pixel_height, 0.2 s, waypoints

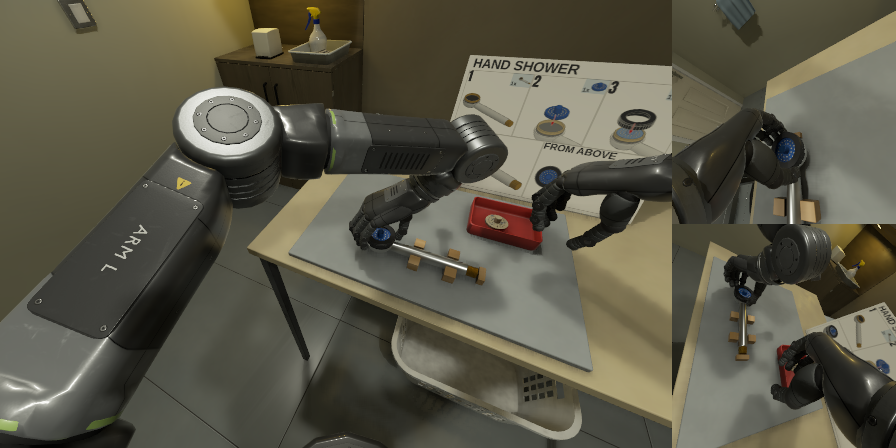R 317 293 255, 0 100 0, -53 0 85, 30, tips 15 24 124, 20 69 125, 4 69 125, -13 69 121, -28 71 110. L 73 382 341, 0 100 0, 100 0 -8, 53, tips 16 -14 124, 21 -83 125, 4 -82 125, -12 -79 122, -27 -81 109. Base. Camera 430, -3 71 70, 100 5 0

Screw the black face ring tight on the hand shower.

R557231137500500500499t500500500i500501501m500500500r500500500l500500500 L380233048500550500484t502468492i500519497m500508499r500500500l500500500 B500500500
